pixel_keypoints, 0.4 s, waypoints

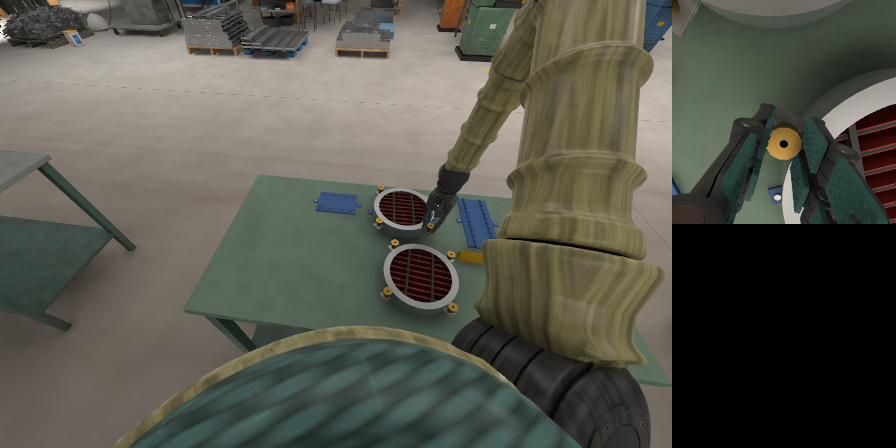R 358 0 929, 0 66 75, -75 -50 43, 24. Base. Camera 777, 0 -65 -76

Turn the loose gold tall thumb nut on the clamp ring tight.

R603464500594501503593495497 B500500500
